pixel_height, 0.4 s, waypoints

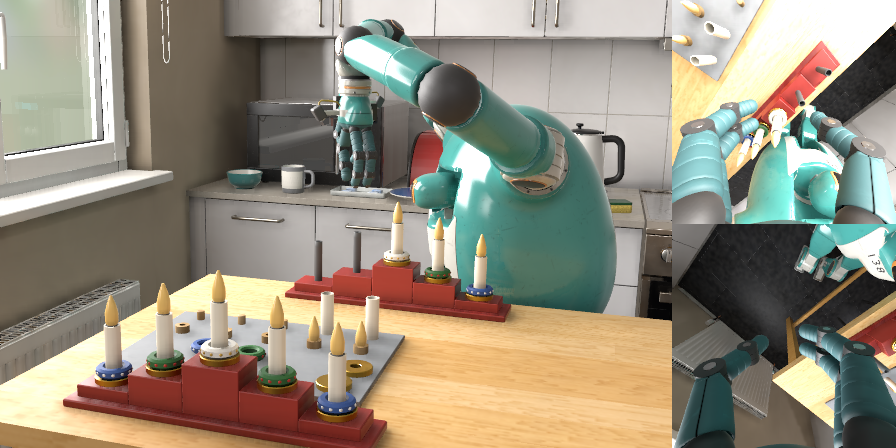R 38 218 1851, 1 100 1, 55 0 -84, 34, tips 0 -26 146, 12 24 146, -12 25 147. L 35 216 1506, 0 100 0, -35 0 94, 58, tips 0 38 146, 12 -37 147, -12 -37 147. Base. Camera 467, 0 20 98, 100 -1 0

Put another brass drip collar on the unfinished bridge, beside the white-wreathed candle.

R351154249t500501500i500500500m500500500 L346191245499490500499t500500500i500500500m500500500 B500500500
